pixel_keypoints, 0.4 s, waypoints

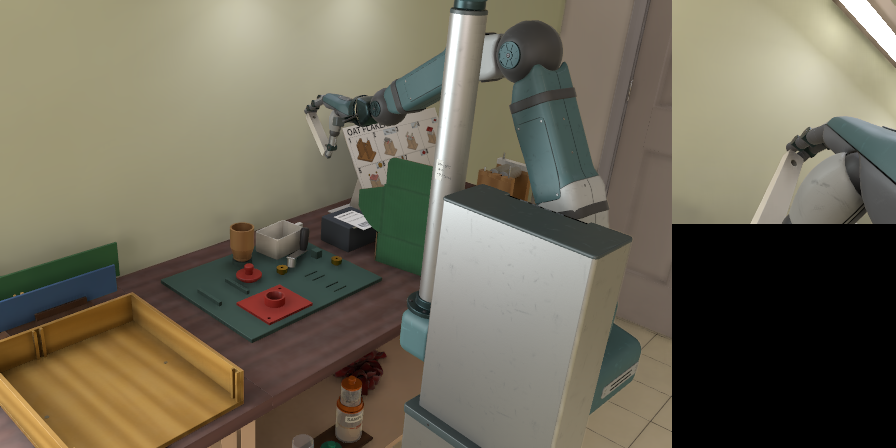R -39 -209 1519, -46 57 68, -33 -82 46, 96, tips 15 -18 120, 21 111 122, 4 110 124. Base. Camera 1613, 5 -92 -40

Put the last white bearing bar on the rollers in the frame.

R506306500490391500474333500t499506501i500491503m500495501 B606501509
